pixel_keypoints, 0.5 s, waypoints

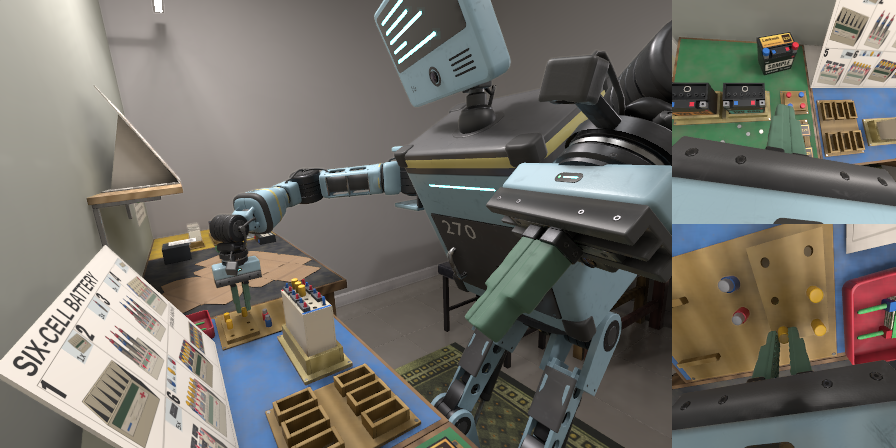R -241 213 835, 10 97 21, -89 18 -42, 13. L 109 66 227, -63 78 2, -21 -20 96, 0. Base. Camera 408, -10 -97 -22

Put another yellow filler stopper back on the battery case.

R395506470407572468399576474 L761439500641625509664650490 B500500500
